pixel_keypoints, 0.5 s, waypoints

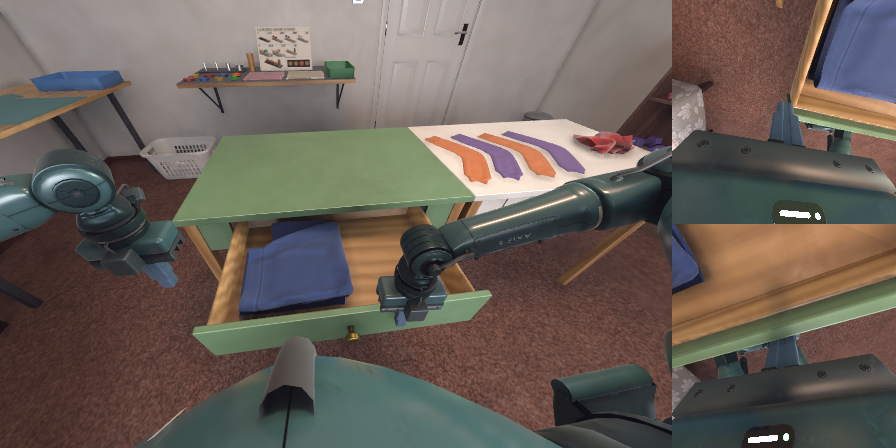R 135 199 469, 1 77 64, 100 -4 3, 0. L -306 101 408, 0 73 69, 99 -11 11, 0. Base. Head -9 43. Camera 553, 0 -73 -68

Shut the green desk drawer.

R548510765534533783541532784 L290512503338580502327582502 B500500500
